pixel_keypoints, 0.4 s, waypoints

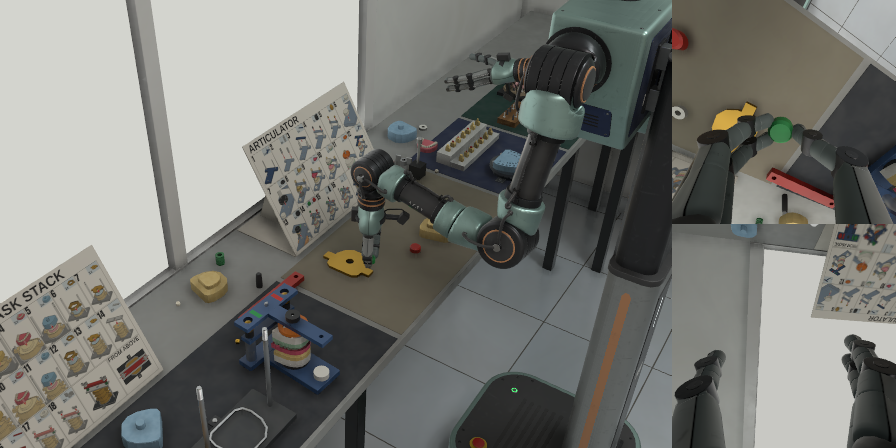R 328 -395 2032, -82 -11 56, -51 60 -62, 126, tips 0 -75 146, 12 74 147, -12 74 147. L 75 75 1778, -1 80 60, -15 59 -79, 18, tips 0 16 145, 12 -19 146, -12 -19 146. Base. Camera 2019, 0 -81 -59

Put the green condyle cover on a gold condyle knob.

R669270500t500500500 L485496434487569440484559434t500480491i500517494m500517494 B500500500
